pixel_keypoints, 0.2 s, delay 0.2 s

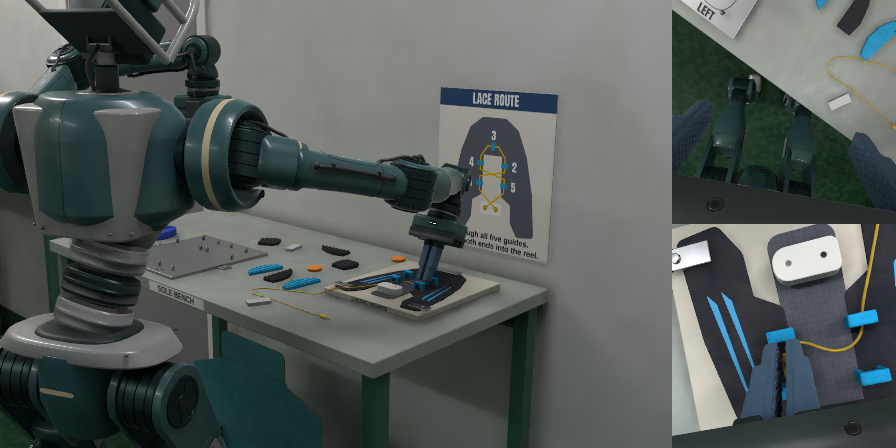R 184 106 1693, -30 95 -9, -72 -16 67, 6. L -268 -142 1680, 0 97 23, 94 8 -34, 110. Base. Camera 544, 0 -97 -23

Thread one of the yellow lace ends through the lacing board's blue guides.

R598497490594584506586581503 B500500500
